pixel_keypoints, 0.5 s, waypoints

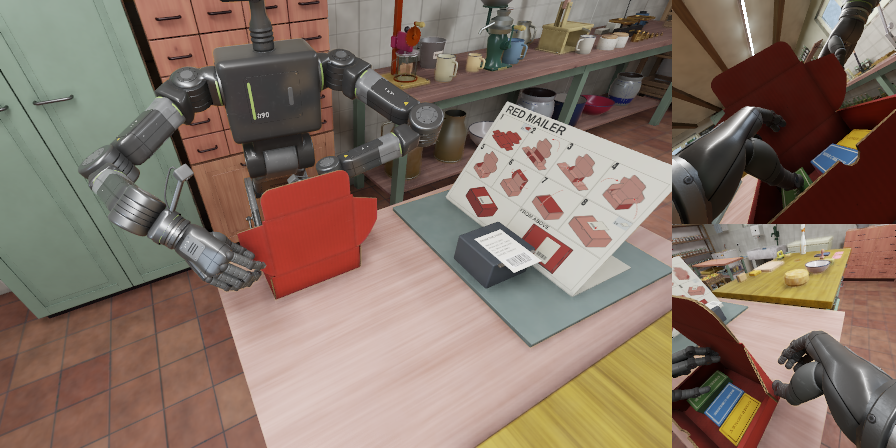R -165 73 679, 60 29 75, 58 49 -65, 26, tips 15 28 124, 21 70 126, 4 69 125, -12 70 121, -28 72 109. L -26 29 804, 3 98 -20, 2 19 98, 83, tips 15 0 125, 24 -99 125, 6 -98 125, -10 -41 66, -21 -39 60. Base. Camera 1430, -4 -78 -62

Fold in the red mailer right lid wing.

R389514539431527537444548533t500493501i500500500m500499500r500501500l500500500 L487447503490525511487514495t501522494i500501500m500498500r500500500l500500500 B500500500
